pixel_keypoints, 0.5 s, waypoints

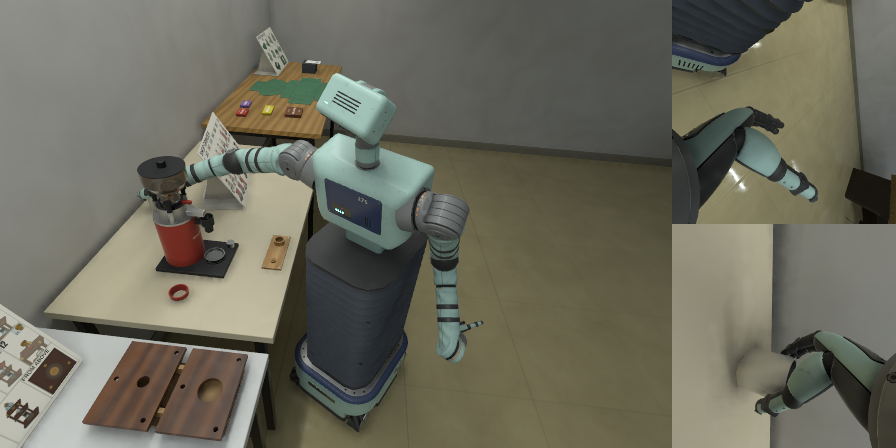R -752 -107 1475, -11 12 99, -99 3 -12, 67, tips 13 -1 105, 18 79 106, 3 79 106. L 489 360 1285, 89 -30 35, 26 -30 -92, 81, tips 13 10 103, 18 -89 104, 3 -90 105. Base. Camera 1633, 5 -78 -62

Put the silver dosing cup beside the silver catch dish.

R307451500329460500310460501t500507500i500496500m500494500 L608667500642646500625648500 B500500500
